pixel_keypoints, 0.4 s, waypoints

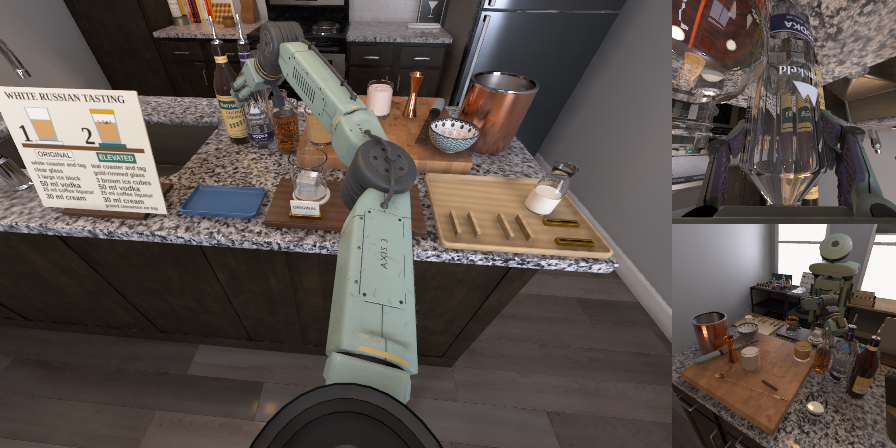R -232 -362 748, -51 -1 86, -77 45 -46, 80. Base. Head 5 45. Camera 427, 0 -71 -71

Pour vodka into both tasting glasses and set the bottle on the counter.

R418266419422294427391306433 B500500500
